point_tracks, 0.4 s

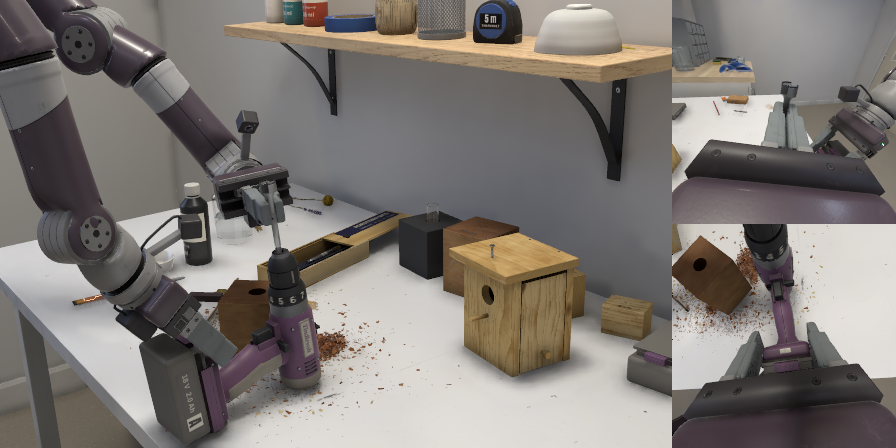R -155 144 1031, 52 60 60, 62 21 -75, 62. L -81 -16 1056, 33 30 -90, -94 23 -26, 6. Camera 559, -4 -95 -31
0: (141.2, 286.6, 0.958)
1: (190.0, 331.3, 1.062)
2: (224.5, 352.6, 1.000)
10: (247.5, 184.9, 1.163)
11: (259.8, 212.2, 1.052)
12: (280.2, 207.4, 1.059)

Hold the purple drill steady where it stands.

0: (141.5, 286.8, 0.958)
1: (192.2, 332.9, 1.057)
2: (222.3, 351.6, 1.003)
10: (249.4, 186.2, 1.166)
11: (264.9, 214.2, 1.057)
12: (280.3, 210.5, 1.062)
